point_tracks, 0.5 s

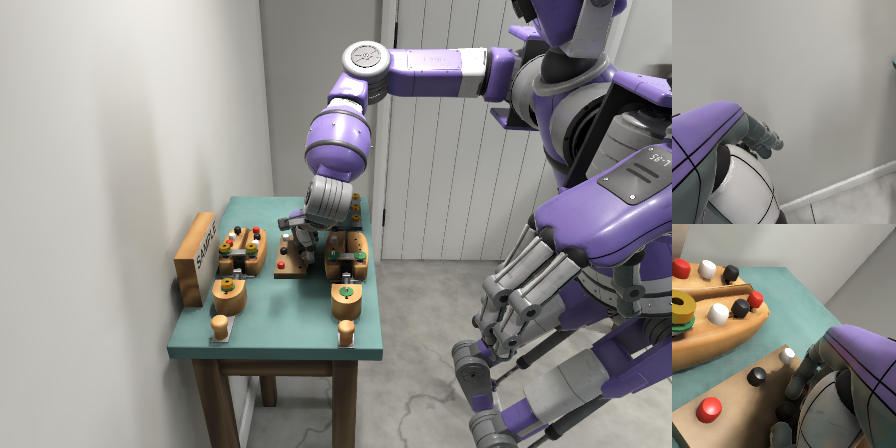R -70 63 973, -2 82 57, -37 -54 76, 13, tips 17 27 106, 17 67 108, 7 44 74, -10 40 66. L 171 67 353, 0 85 52, 99 -9 14, 96, tips 15 12 123, 21 -106 124, 4 -106 125, -13 -107 122. Base. Camera 573, 0 -85 -52
0: (300.9, 205.0, 0.905)
1: (304.4, 257.8, 0.961)
2: (299.4, 248.5, 0.986)
3: (0.017, 0.027, 0.106)
4: (0.017, 0.067, 0.108)
5: (0.007, 0.044, 0.074)
6: (-0.010, 0.040, 0.066)
10: (607.3, 167.2, 0.290)
11: (627.6, 302.8, 0.361)
12: (487.9, 320.2, 0.345)
13: (0.015, 0.012, 0.123)
14: (0.021, -0.106, 0.124)
15: (0.004, -0.106, 0.125)
16: (-0.013, -0.107, 0.122)
base: (0.000, 0.000, 0.000)

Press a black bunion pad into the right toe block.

0: (301.1, 205.2, 0.905)
1: (304.2, 257.1, 0.963)
2: (300.1, 249.6, 0.984)
3: (0.017, 0.031, 0.106)
4: (0.018, 0.060, 0.108)
5: (0.007, 0.044, 0.073)
10: (607.0, 167.1, 0.290)
11: (627.3, 302.7, 0.361)
12: (487.6, 320.1, 0.345)
